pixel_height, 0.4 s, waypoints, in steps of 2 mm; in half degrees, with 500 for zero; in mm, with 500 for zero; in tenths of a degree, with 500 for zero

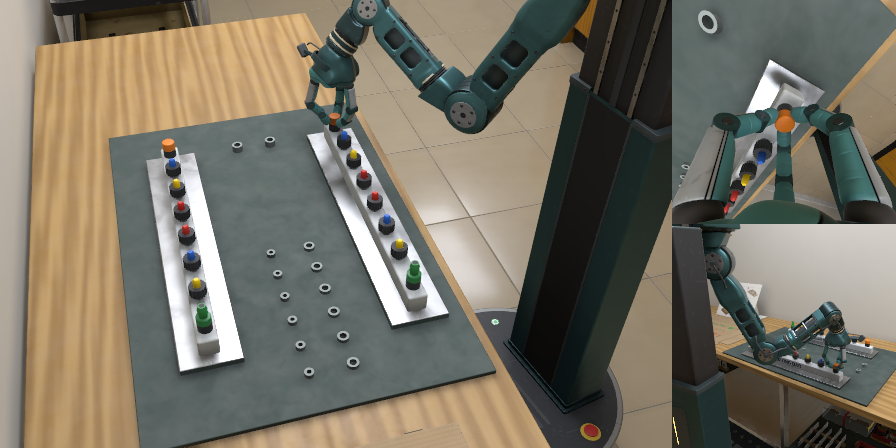R -1 860 1316, 0 100 0, 97 0 26, 16, tips 0 -16 151, 15 9 151, -14 8 151. Base. Camera 1804, 0 66 75, 100 0 0

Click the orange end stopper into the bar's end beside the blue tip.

R334122466500500500504t500526484i465481472m535482472 B500500500
